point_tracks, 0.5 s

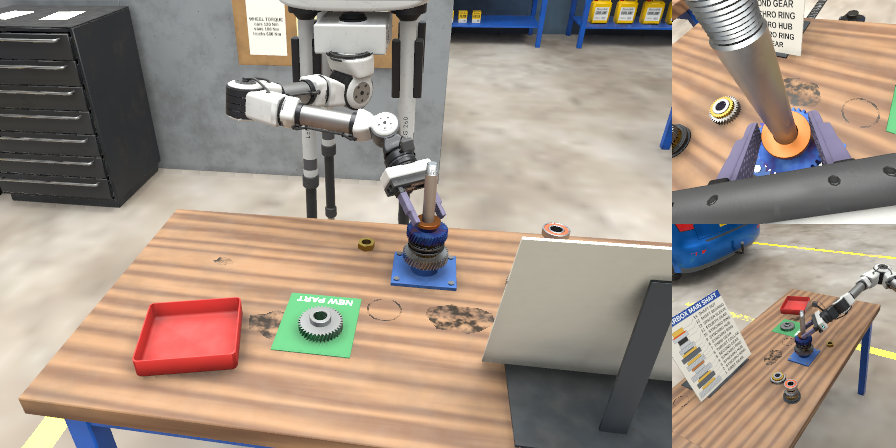R 192 -17 1135, 36 87 -34, -90 24 -36, 53. Base. Camera 726, -2 -85 -52
0: (403.4, 167.4, 1.176)
1: (441.2, 211.0, 1.148)
2: (411.9, 219.1, 1.122)
base: (0.000, 0.000, 0.000)

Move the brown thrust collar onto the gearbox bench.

0: (403.7, 160.3, 1.168)
1: (439.8, 204.6, 1.138)
2: (414.4, 211.5, 1.116)
